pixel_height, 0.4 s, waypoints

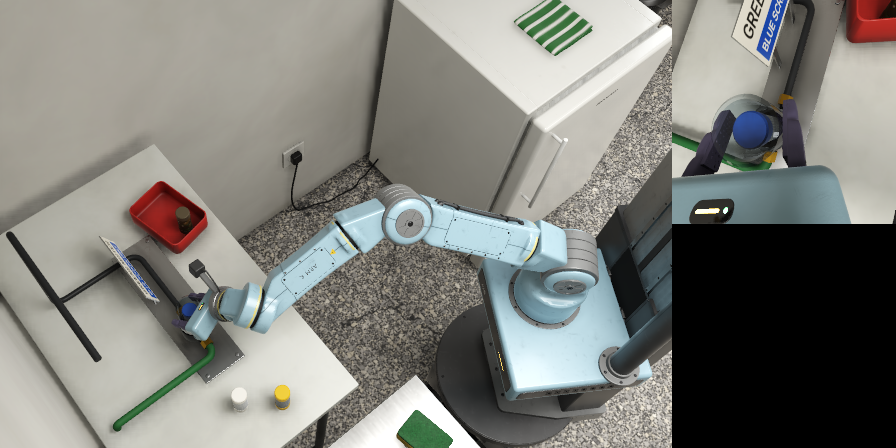R -218 1474 634, -71 62 34, 44 0 90, 53. Base. Camera 1583, 4 87 49, 100 -5 0

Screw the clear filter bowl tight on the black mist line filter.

R197301110502550499491 B500500500
